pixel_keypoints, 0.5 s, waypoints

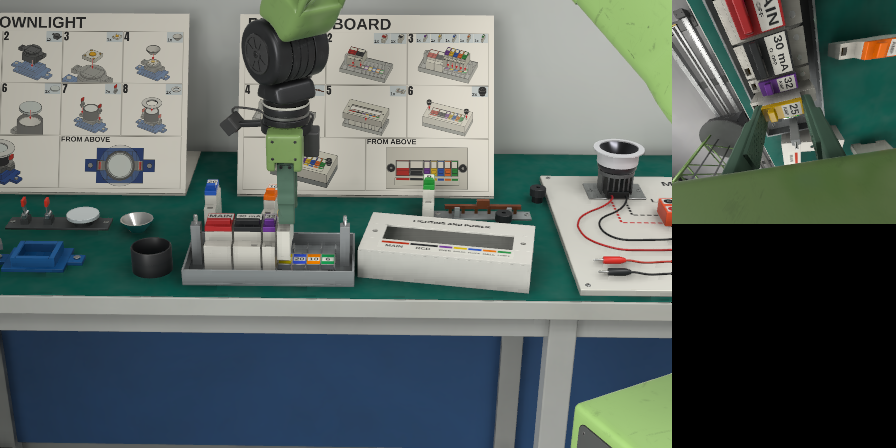R -68 -15 1582, 0 90 43, 3 -43 90, 44. Base. Camera 744, 0 -90 -43

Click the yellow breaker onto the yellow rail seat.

R450389507450518510453493504 B500500500
